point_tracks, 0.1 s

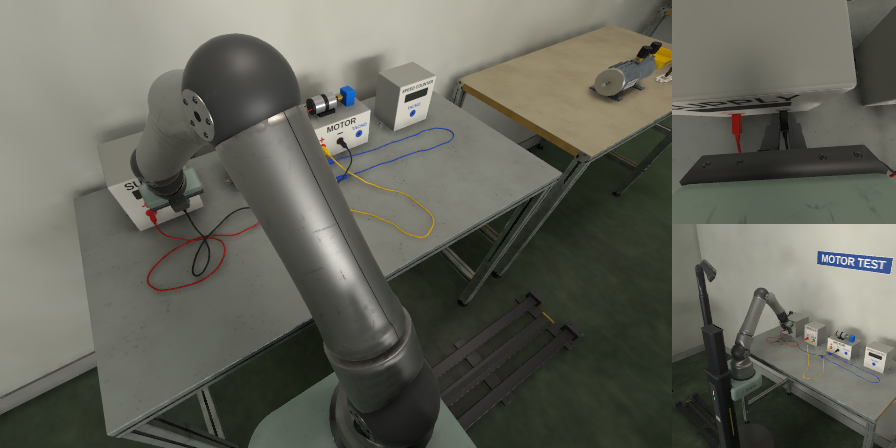R -370 -50 773, -25 25 94, 85 -41 33, 11. Base. Camera 1474, 0 -63 -78
0: (168.9, 184.4, 0.661)
1: (174.0, 204.8, 0.768)
2: (187.0, 199.8, 0.778)
base: (0.000, 0.000, 0.000)

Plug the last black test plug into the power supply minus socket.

0: (169.1, 184.0, 0.660)
1: (170.7, 206.1, 0.764)
2: (190.5, 198.6, 0.780)
